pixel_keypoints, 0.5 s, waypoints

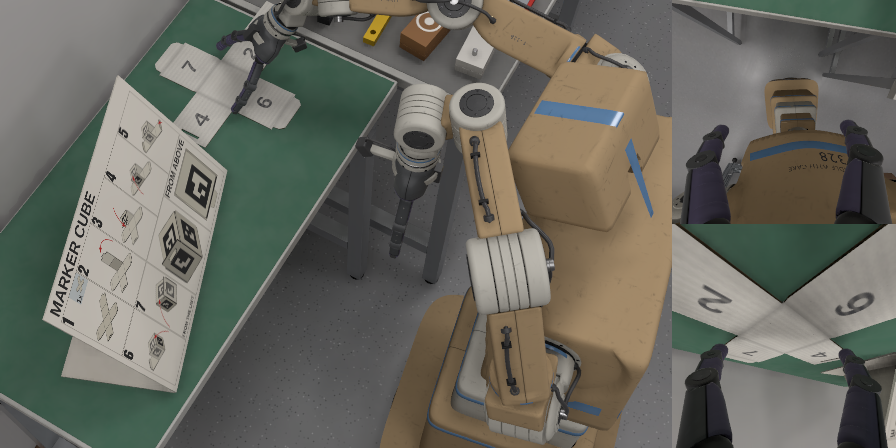R -200 -279 1840, -62 49 61, 24 86 -45, 126, tips 0 -74 146, 0 74 147. L 110 -25 1447, 0 46 89, 34 -83 43, 126, tips 0 75 146, 0 -74 147. Base. Camera 2398, 0 -46 -89

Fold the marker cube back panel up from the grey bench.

R431231511387242510402334511t500500500i500500500 L579411500 B500500500
